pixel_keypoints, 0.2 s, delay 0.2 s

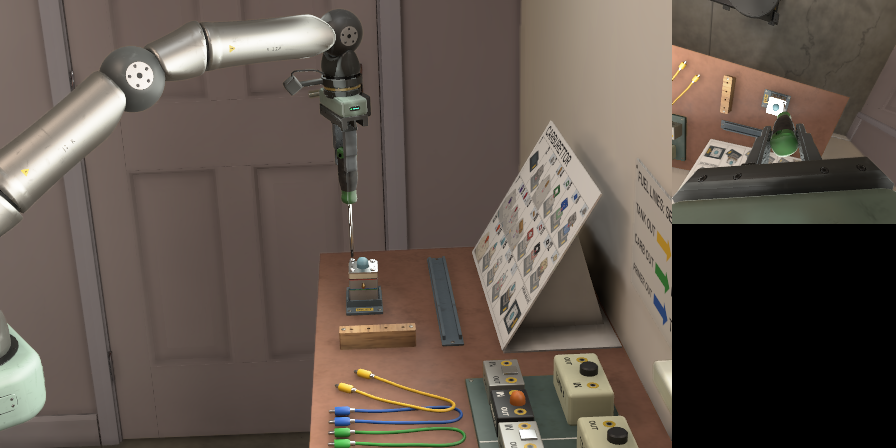R 17 -109 1937, 5 93 36, -35 -32 88, 34. Base. Camera 845, -5 -93 -35

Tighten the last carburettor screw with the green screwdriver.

R506303499523405508496403490 B500500500
